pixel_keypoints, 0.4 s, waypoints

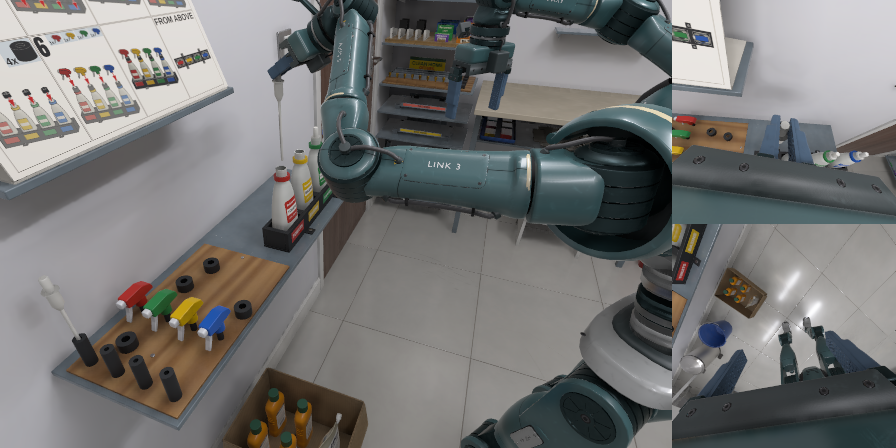R 281 -238 806, -1 82 57, 87 -27 41, 110. L -118 -311 800, -72 25 65, 48 -49 73, 12. Base. Camera 611, 1 -83 -56

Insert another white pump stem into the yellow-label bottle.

L504215598469257587462261595 B500500500
